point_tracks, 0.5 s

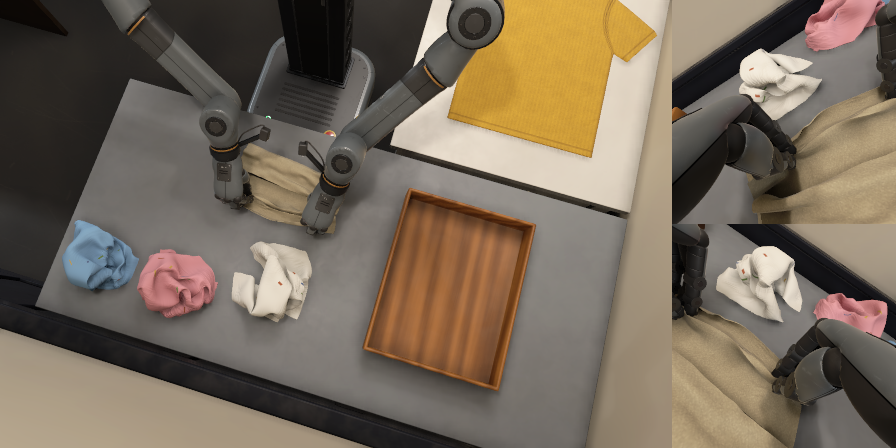R -212 -67 1186, 17 25 95, -20 96 -21, 0, tips 16 39 124, 24 52 125, 6 51 124, -13 47 121. L -62 -15 1175, -17 17 97, 33 -92 22, 0, tips 16 -39 124, 24 -52 125, 6 -51 124, -13 -48 121. Base. Camera 1165, 0 -20 -98
0: (227.3, 178.2, 1.071)
1: (247.1, 191.0, 1.188)
2: (245.1, 199.0, 1.184)
3: (0.016, 0.039, 0.124)
4: (0.024, 0.052, 0.125)
5: (0.006, 0.051, 0.124)
6: (-0.013, 0.047, 0.121)
10: (315.4, 206.2, 1.058)
11: (310.3, 212.7, 1.177)
12: (307.4, 220.5, 1.173)
13: (0.016, -0.039, 0.124)
14: (0.024, -0.052, 0.125)
15: (0.006, -0.051, 0.124)
16: (-0.013, -0.048, 0.121)
base: (0.000, 0.000, 0.000)

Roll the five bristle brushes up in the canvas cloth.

0: (225.9, 174.9, 1.061)
1: (246.5, 187.7, 1.177)
2: (244.3, 195.6, 1.174)
3: (0.020, 0.069, 0.110)
4: (0.023, 0.035, 0.118)
5: (0.006, 0.044, 0.120)
6: (-0.013, 0.048, 0.121)
10: (315.3, 205.4, 1.049)
11: (310.6, 210.8, 1.168)
12: (307.7, 218.8, 1.164)
13: (0.019, -0.063, 0.114)
14: (0.023, -0.036, 0.119)
15: (0.006, -0.046, 0.122)
